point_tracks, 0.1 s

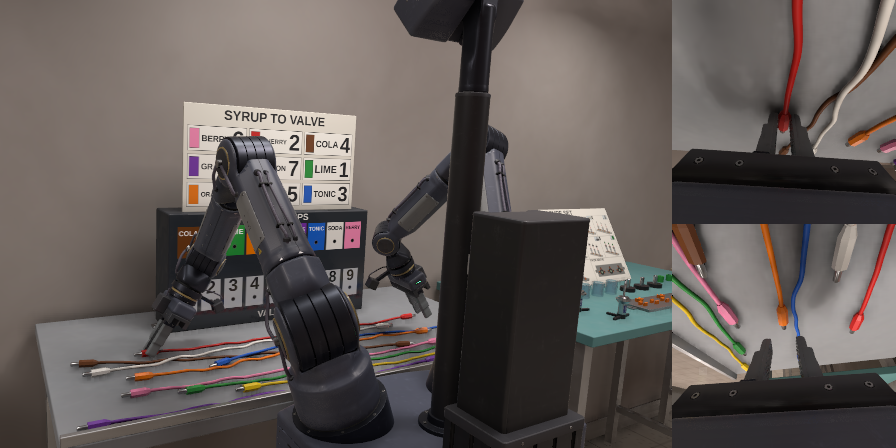R 220 219 1443, 43 83 35, -43 -15 89, 29. L -396 268 1213, -49 86 -15, 51 14 -85, 14. Base. Camera 475, 5 -99 -14
0: (403.0, 271.3, 1.401)
1: (426.8, 311.9, 1.421)
2: (415.8, 306.3, 1.465)
10: (180.1, 298.7, 1.232)
11: (152.1, 350.5, 1.199)
12: (148.3, 345.2, 1.228)
base: (0.000, 0.000, 0.000)

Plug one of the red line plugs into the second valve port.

10: (180.2, 298.8, 1.232)
11: (151.3, 349.4, 1.205)
12: (149.1, 346.3, 1.222)
